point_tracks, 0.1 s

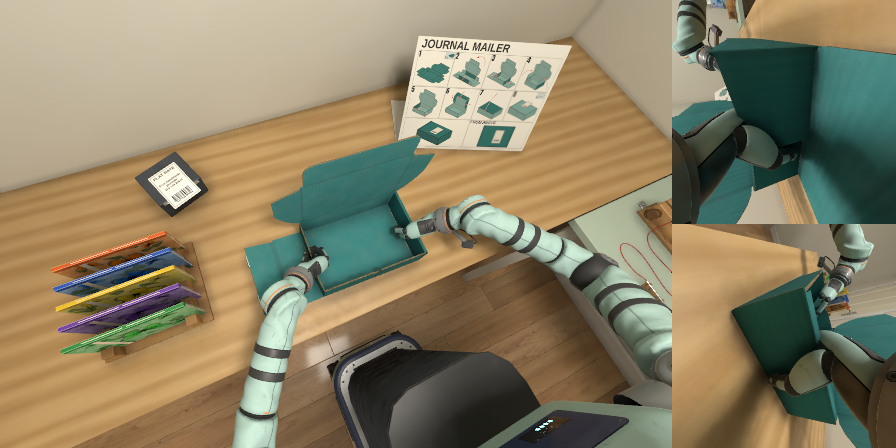R 186 14 828, -26 -4 97, -92 31 -23, 4, tips 14 30 104, 16 46 103, 3 47 104. L -68 76 777, -32 -36 87, -93 31 -22, 0, tips 12 -32 104, 18 -42 105, 4 -42 105. Base. Camera 774, 9 -37 -93
0: (426.3, 231.1, 0.712)
1: (406.1, 226.8, 0.831)
2: (398.6, 229.5, 0.825)
3: (0.014, 0.030, 0.104)
4: (0.016, 0.046, 0.103)
5: (0.003, 0.047, 0.104)
10: (321.9, 275.9, 0.672)
11: (305.1, 253.4, 0.775)
12: (312.4, 250.9, 0.779)
13: (0.012, -0.032, 0.104)
14: (0.018, -0.042, 0.105)
15: (0.004, -0.042, 0.105)
base: (0.000, 0.000, 0.000)

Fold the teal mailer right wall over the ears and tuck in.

0: (427.2, 234.2, 0.723)
1: (405.0, 228.0, 0.840)
2: (398.9, 230.4, 0.835)
3: (0.017, 0.056, 0.091)
4: (0.017, 0.034, 0.098)
5: (0.004, 0.040, 0.101)
10: (321.5, 276.4, 0.678)
11: (304.8, 253.2, 0.780)
12: (312.0, 250.8, 0.784)
13: (0.018, -0.061, 0.089)
14: (0.015, -0.022, 0.095)
15: (0.004, -0.033, 0.100)
